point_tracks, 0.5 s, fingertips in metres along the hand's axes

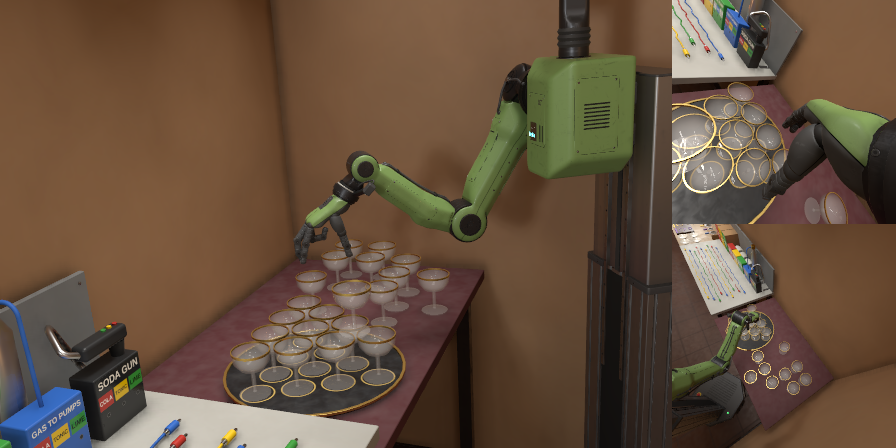R -24 71 1658, 8 96 26, -98 12 -13, 94, tips 15 -8 124, 23 101 126, 6 101 125, -10 40 66. Base. Camera 774, -8 -96 -28
0: (320.2, 203.7, 1.628)
1: (348.6, 250.7, 1.666)
2: (300.3, 256.7, 1.651)
3 thumb: (0.015, -0.008, 0.124)
4 index: (0.023, 0.101, 0.126)
5 middle: (0.006, 0.101, 0.125)
6 ring: (-0.010, 0.040, 0.066)
base: (0.000, 0.000, 0.000)

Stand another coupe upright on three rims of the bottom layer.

0: (320.4, 203.7, 1.629)
1: (348.7, 250.7, 1.667)
2: (300.7, 256.7, 1.652)
5 middle: (0.006, 0.102, 0.125)
base: (0.064, -0.009, -0.295)
